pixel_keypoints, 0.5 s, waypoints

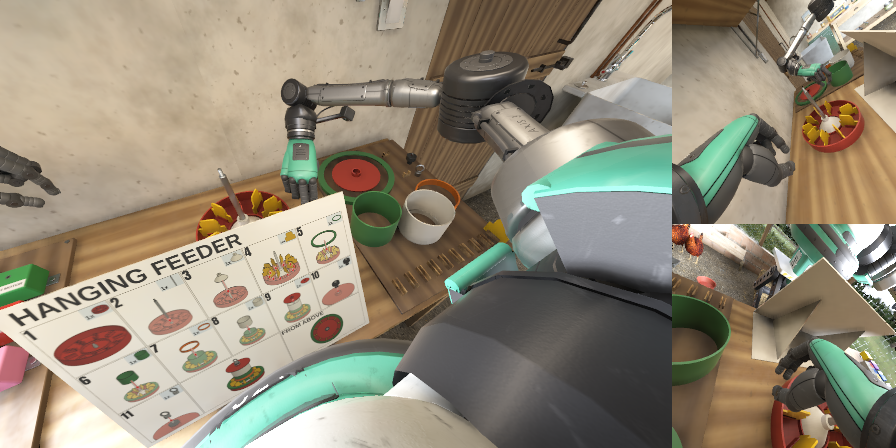R -61 -57 545, -1 69 72, 2 72 -69, 16, tips 15 32 124, 24 63 126, 6 62 125, -10 40 64, -22 39 58. L -483 -48 368, 23 39 89, -71 69 -12, 5, tips 15 -33 125, 16 -61 126, 6 -44 75, -10 -40 66, -22 -39 60. Base. Head -31 50. Camera 518, 3 -60 -80

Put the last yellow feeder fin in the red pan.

R569380462556445473554460464t500500500i500499500m500500500r500500501l501500502 L102378501200462501210449500t500500500i500500500m500500499r500500500l500500500 B500500500
